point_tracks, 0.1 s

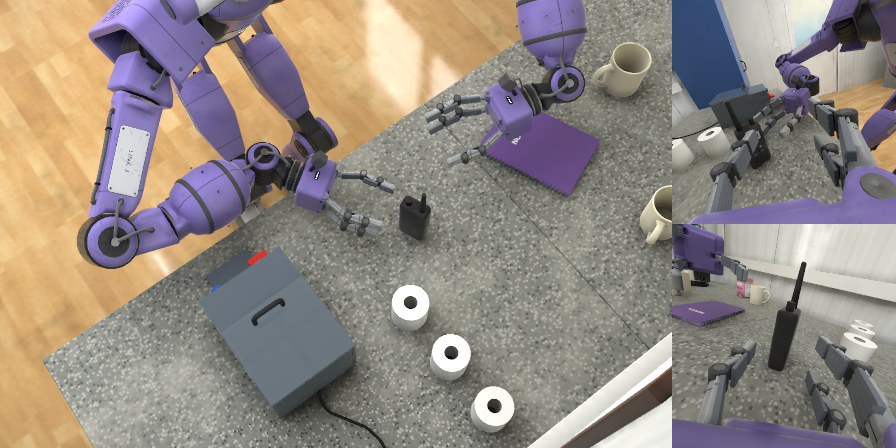R 86 -33 1628, 94 35 -1, -33 87 -36, 80. L 211 -162 1585, -90 42 5, -38 -85 38, 79. Camera 2370, -5 -39 -92
0: (321.6, 185.3, 1.629)
1: (386.1, 184.7, 1.646)
2: (370.5, 228.4, 1.610)
10: (501.2, 112.4, 1.579)
11: (433.5, 118.7, 1.604)
12: (455.4, 160.2, 1.566)

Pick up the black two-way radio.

0: (327.5, 182.2, 1.633)
1: (392.1, 185.1, 1.646)
2: (373.7, 227.9, 1.611)
10: (501.3, 112.7, 1.579)
11: (433.6, 119.1, 1.603)
12: (455.6, 160.6, 1.566)
